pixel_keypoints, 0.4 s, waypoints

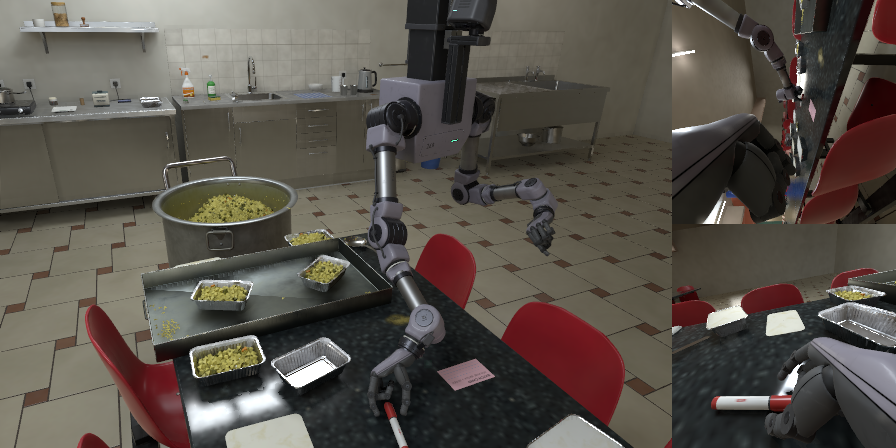R 123 424 1084, 3 95 -32, -100 4 4, 29, tips 15 16 124, 23 77 125, 5 44 74, -11 40 66, -27 38 60. L 670 87 1502, 23 83 -50, 85 8 52, 0, tips 21 -44 80, 20 -47 124, 5 -43 75, -11 -40 66, -27 -38 60. Base. Camera 1599, 1 -92 -40

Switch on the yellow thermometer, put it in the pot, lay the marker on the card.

R549698502565778502541779503t500500500i500500500m500500500r500499500l500499500 Lt500500500i500500500m500500500r500500500l500500501 B500500500
